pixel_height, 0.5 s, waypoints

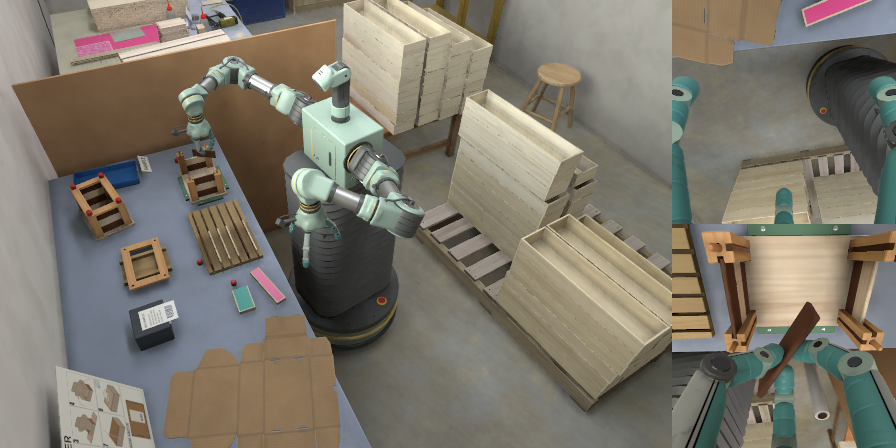R -537 1254 1640, 0 100 2, 10 -2 100, 11, tips 0 -9 146, 13 8 147, -14 8 147. L -71 1125 1020, 0 100 0, -76 0 65, 142, tips 0 82 147, 71 -41 147, -71 -41 147. Base. Camera 1444, 0 72 70, 100 0 0

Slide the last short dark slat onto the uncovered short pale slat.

R189136190502452500489t500510495i497493498m502493498 L311242319 B500500500
